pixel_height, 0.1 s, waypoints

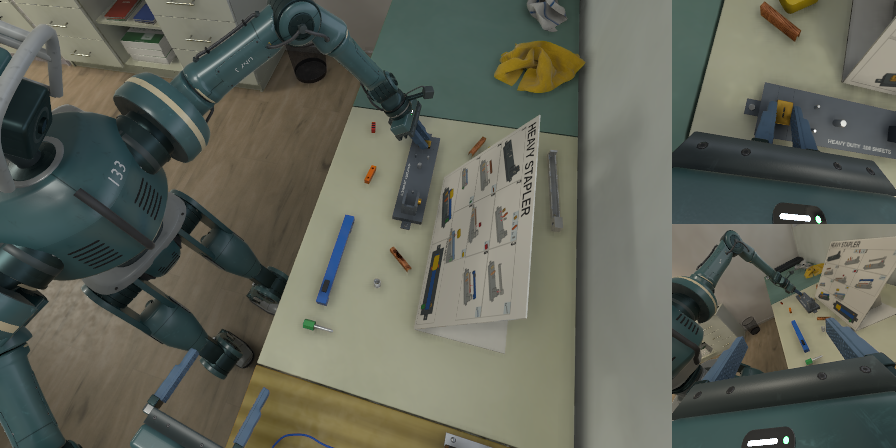R -221 548 55, 40 20 89, 89 16 -43, 110. L 156 818 691, 55 82 -17, -29 0 -96, 21. Base. Camera 851, -10 88 47, 99 11 0

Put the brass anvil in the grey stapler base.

R225376304 L423140033500500498490 B500500500
